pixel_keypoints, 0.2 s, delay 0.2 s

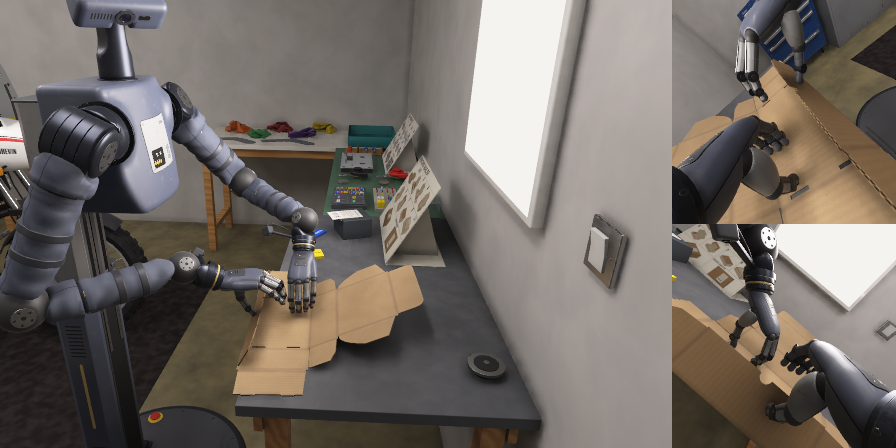R -170 195 1174, 43 79 43, 87 -49 3, 61, tips 16 9 125, 21 85 125, 4 85 126, -12 86 122, -28 89 109. L -105 209 1279, -1 93 36, 3 -36 93, 44, tips 14 -17 124, 22 -77 126, 4 -76 125, -12 -77 122, -28 -79 109. Base. Camera 1487, 2 -93 -37

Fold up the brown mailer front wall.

R404564495400636487436615505t499492500i500504500m500504500r500505500l500503499 L459560505461610508458631503t502500501i499500500m500500500r500500500l500500500 B500500500
